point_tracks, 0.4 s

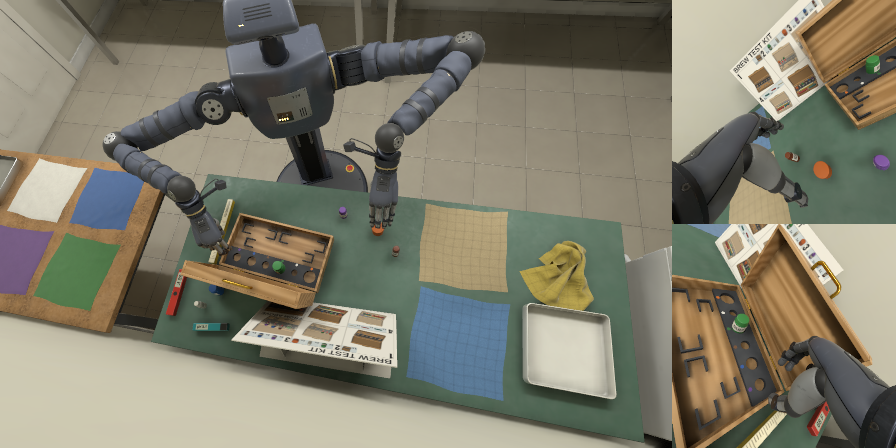R -362 53 1108, 10 35 93, 38 85 -36, 44, tips 15 17 124, 24 76 125, 6 76 125, -10 41 66, -21 39 59. L 121 -53 1013, 10 35 93, 17 -93 33, 96, tips 15 12 123, 21 -106 124, 4 -106 125, -13 -107 122, -28 -104 102. Base. Camera 1960, -10 -35 -93
0: (206.5, 226.7, 0.996)
1: (220.5, 230.9, 1.119)
2: (225.6, 248.2, 1.096)
3: (0.015, 0.017, 0.124)
4: (0.024, 0.076, 0.125)
5: (0.006, 0.076, 0.125)
6: (-0.010, 0.041, 0.066)
7: (-0.021, 0.039, 0.059)
10: (376.6, 186.8, 0.901)
11: (378.6, 187.6, 1.032)
12: (373.5, 223.3, 0.994)
13: (0.015, 0.012, 0.123)
14: (0.021, -0.106, 0.124)
15: (0.004, -0.106, 0.125)
16: (-0.013, -0.107, 0.122)
17: (-0.028, -0.104, 0.102)
base: (0.000, 0.000, 0.000)

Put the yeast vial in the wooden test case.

0: (181.8, 224.6, 1.000)
1: (197.1, 229.4, 1.123)
2: (204.7, 245.1, 1.101)
10: (376.8, 186.8, 0.901)
11: (378.8, 187.5, 1.032)
12: (373.7, 223.3, 0.994)
